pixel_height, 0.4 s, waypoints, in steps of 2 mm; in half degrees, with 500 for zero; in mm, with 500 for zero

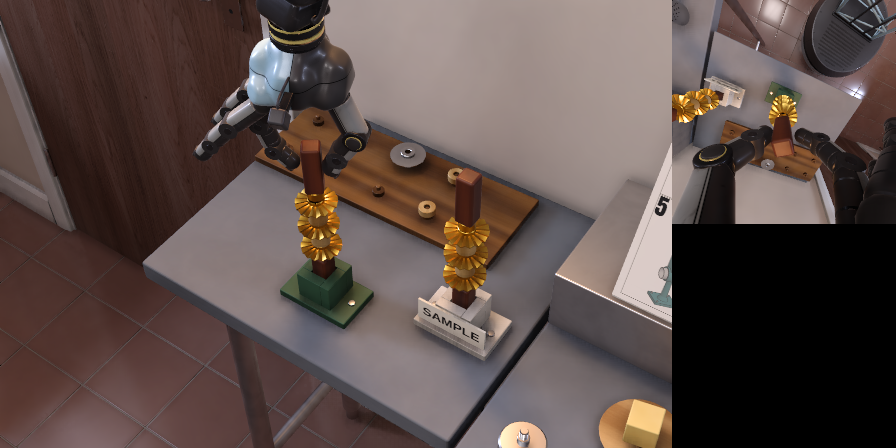R -81 834 900, 0 100 0, -96 0 28, 27, tips 0 -26 176, 30 124 157, 0 25 178, -30 124 157. Camera 1952, -4 73 69, 100 6 0

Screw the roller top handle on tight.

R310156559500501500494t500499500i500499501m500493500r500500500
